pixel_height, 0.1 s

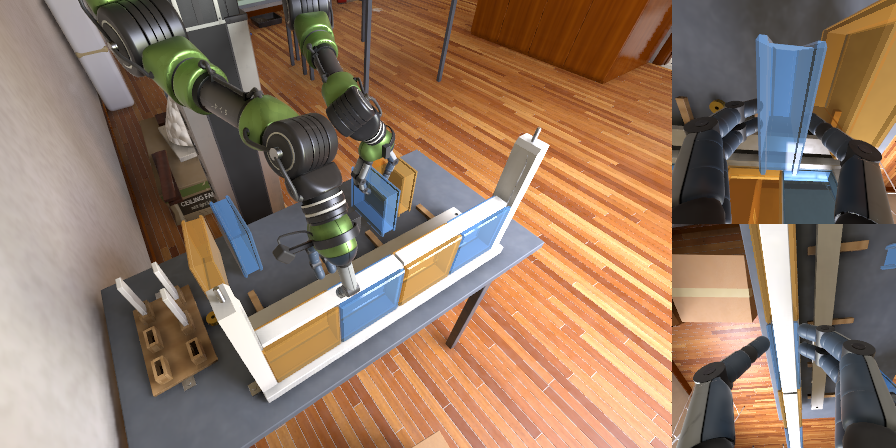R -20 479 309, -2 100 0, -53 -1 85, 31, tips 0 -24 145, 12 23 146, -12 23 146. L 82 574 660, 2 100 1, 84 -3 54, 44, tips 0 30 144, 12 -31 146, -12 -31 146. Base. Camera 706, -2 74 67, 100 3 0

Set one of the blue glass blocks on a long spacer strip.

R328275233500507499527t500486500i500514500m500514500 L374181133500500500486t500474492i500522494m500521495 B500500500
